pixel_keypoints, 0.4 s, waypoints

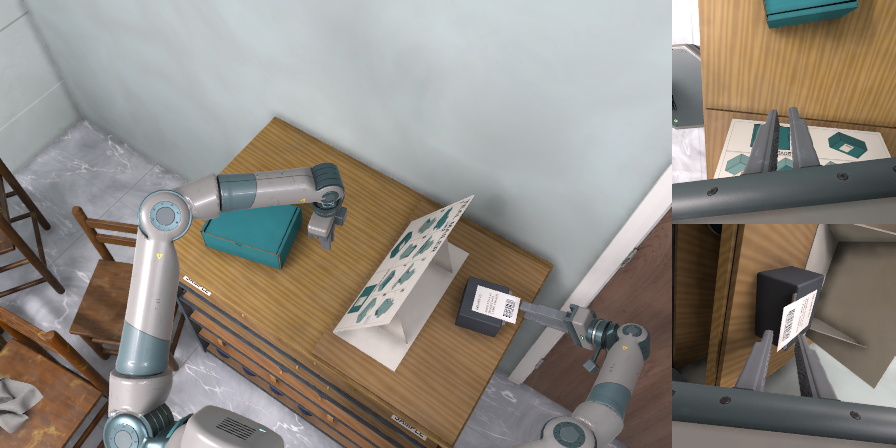R 493 223 1557, -70 -19 69, -47 -60 -64, 30. L -21 43 1523, 1 51 86, 32 -82 48, 14. Base. Camera 1544, 0 -53 -85

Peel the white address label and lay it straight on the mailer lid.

R723646507681632507676617507 L490487500 B500500500
